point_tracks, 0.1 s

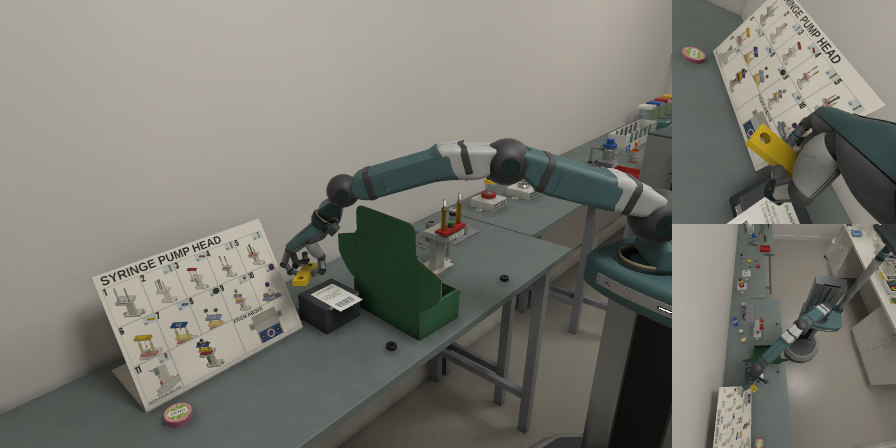R -73 129 1244, 11 95 31, -96 3 27, 17, tips 17 25 107, 17 67 108, 6 45 62. Base. Camera 763, -4 -92 -39
0: (298.0, 229.5, 1.207)
1: (311.9, 276.2, 1.239)
2: (297.6, 276.2, 1.249)
3: (0.017, 0.025, 0.107)
4: (0.017, 0.067, 0.108)
5: (0.006, 0.045, 0.062)
base: (0.000, 0.000, 0.000)

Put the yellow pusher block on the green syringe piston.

0: (301.6, 211.3, 1.245)
1: (312.7, 257.1, 1.279)
2: (304.8, 257.1, 1.286)
3: (0.017, 0.028, 0.105)
4: (0.018, 0.061, 0.105)
